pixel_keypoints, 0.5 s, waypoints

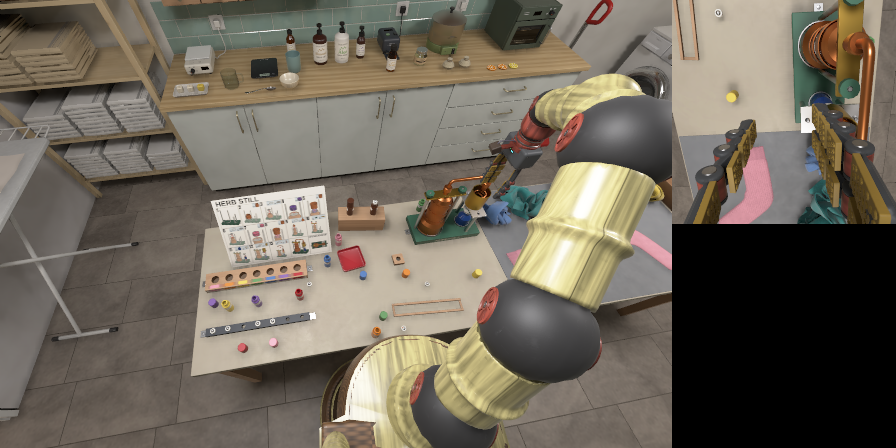R 497 -121 891, 0 53 85, -15 -84 52, 52. Base. Camera 1895, 0 -54 -84

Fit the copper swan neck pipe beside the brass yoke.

R682409476668468472655435484 B500500500
